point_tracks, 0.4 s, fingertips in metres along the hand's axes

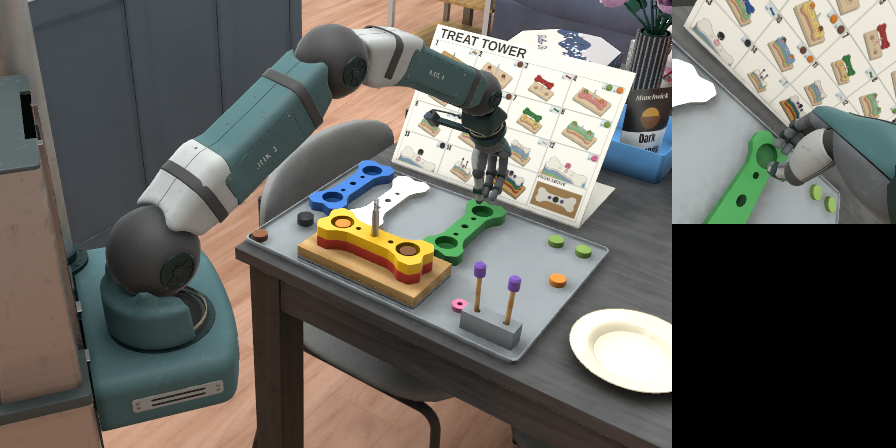R 277 -55 1526, -8 93 36, 62 -24 75, 21, tips 15 29 124, 23 65 125, 7 65 125. Base. Camera 834, 2 -84 -54
0: (493.8, 130.4, 1.483)
1: (478.8, 195.6, 1.511)
2: (489.5, 190.9, 1.542)
3 thumb: (0.015, 0.029, 0.124)
4 index: (0.023, 0.065, 0.125)
5 middle: (0.007, 0.065, 0.125)
base: (0.000, 0.000, 0.000)

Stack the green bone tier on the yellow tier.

0: (499.8, 130.8, 1.517)
1: (485.9, 195.1, 1.540)
2: (495.3, 190.9, 1.572)
